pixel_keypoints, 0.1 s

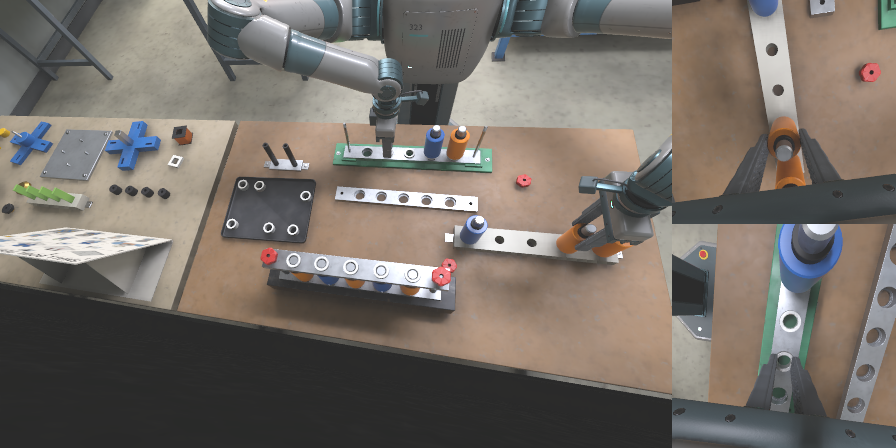R 156 -223 947, 16 39 91, -16 92 -37, 22. L 554 24 711, 16 38 91, 16 -92 36, 47. Base. Camera 844, -16 -38 -91

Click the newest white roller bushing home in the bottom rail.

R550345495551376498550397494 L777482501741498499744533504 B500500500
